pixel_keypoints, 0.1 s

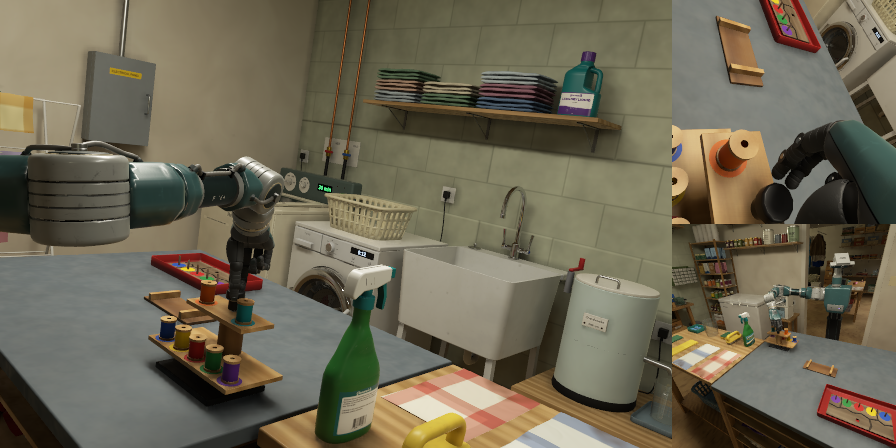R -177 113 1011, -15 98 14, -7 -15 99, 38, tips 15 21 125, 24 74 125, 7 73 125, -10 40 66, -21 39 59. Base. Camera 454, 15 -98 -15

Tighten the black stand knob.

R408495500407601502393586498t500500500i500500500m500500500r500500500l500500500 B500500500
